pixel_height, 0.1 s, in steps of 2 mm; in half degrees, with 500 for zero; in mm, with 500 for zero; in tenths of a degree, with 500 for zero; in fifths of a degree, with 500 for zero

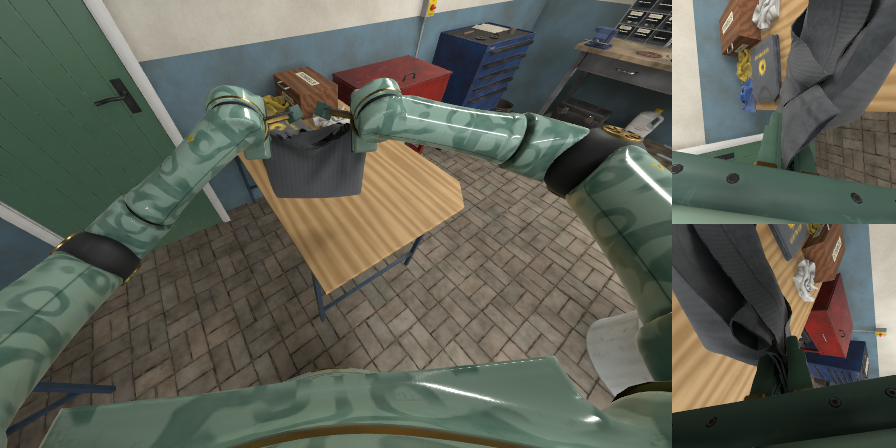R 46 286 517, -10 57 82, -4 -82 57, 8. L -168 291 497, -9 58 81, 6 81 -58, 6. Base. Head -5 52. Camera 1475, 0 79 61, 100 0 0

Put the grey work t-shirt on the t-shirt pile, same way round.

R354127594500500500497 L265134592500500500501 B514534476 E500500
